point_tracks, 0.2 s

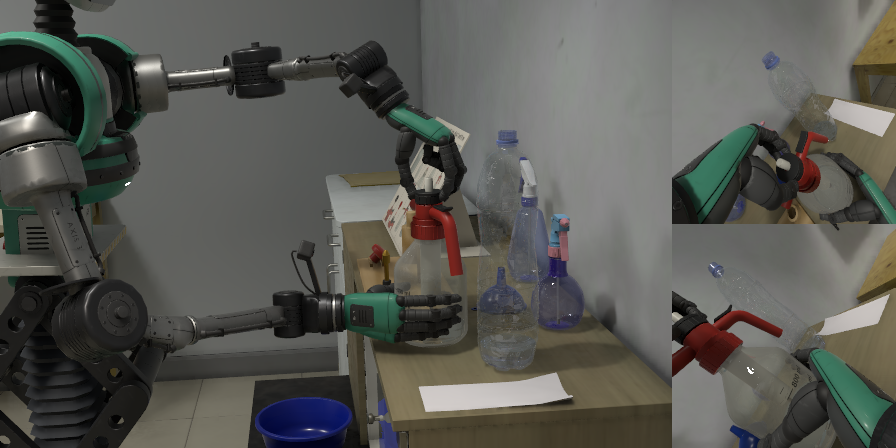R 146 111 1358, 84 -15 52, 54 13 -83, 96, tips 15 -15 121, 21 109 122, 4 108 124, -13 107 122, -28 104 102. L 141 -51 1328, 5 98 21, -93 -3 38, 34, tips 16 -23 124, 24 -74 126, 6 -72 125, -10 -42 56, -22 -42 51. Base. Camera 1331, -5 -98 -21
0: (365.3, 308.8, 1.296)
1: (405.6, 286.2, 1.406)
2: (452.2, 301.2, 1.310)
3: (0.015, -0.015, 0.121)
4: (0.021, 0.109, 0.122)
5: (0.004, 0.108, 0.124)
6: (-0.013, 0.107, 0.122)
7: (-0.028, 0.104, 0.102)
10: (424.7, 111.6, 1.302)
11: (410.1, 189.7, 1.338)
12: (444.2, 190.4, 1.318)
13: (0.016, -0.023, 0.124)
14: (0.024, -0.074, 0.126)
15: (0.006, -0.072, 0.125)
16: (-0.010, -0.042, 0.056)
17: (-0.022, -0.042, 0.051)
base: (0.000, 0.000, 0.000)

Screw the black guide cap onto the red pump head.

0: (365.5, 308.7, 1.296)
1: (406.2, 286.1, 1.405)
2: (451.8, 301.1, 1.311)
3: (0.014, -0.005, 0.123)
4: (0.021, 0.100, 0.125)
5: (0.004, 0.105, 0.124)
6: (-0.012, 0.103, 0.123)
7: (-0.028, 0.102, 0.104)
10: (424.9, 111.2, 1.302)
11: (416.6, 188.9, 1.339)
12: (438.1, 190.6, 1.315)
13: (0.016, -0.041, 0.119)
14: (0.022, -0.061, 0.123)
15: (0.006, -0.063, 0.123)
16: (-0.010, -0.043, 0.055)
17: (-0.021, -0.042, 0.051)
